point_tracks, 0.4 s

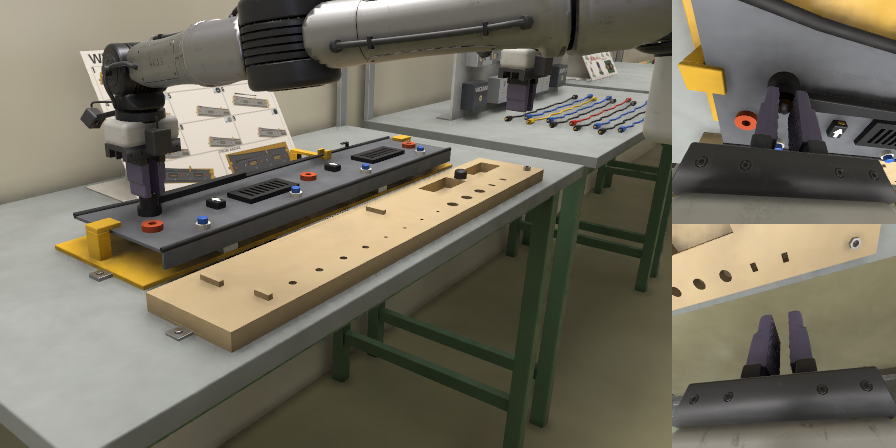R 349 -227 1193, -2 94 34, 69 -24 69, 13. L -284 -57 947, -1 94 34, 62 -26 74, 14. Base. Camera 344, 2 -94 -34
0: (526.5, 37.3, 1.152)
1: (514.7, 104.2, 1.182)
2: (523.2, 102.3, 1.204)
10: (139.0, 105.4, 0.906)
11: (155.8, 183.0, 0.960)
12: (136.8, 187.9, 0.935)
base: (0.000, 0.000, 0.000)

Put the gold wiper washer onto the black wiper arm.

0: (526.4, 37.5, 1.152)
1: (514.6, 104.3, 1.181)
2: (523.0, 102.4, 1.204)
10: (138.6, 107.8, 0.908)
11: (159.4, 184.1, 0.967)
12: (132.0, 191.2, 0.930)
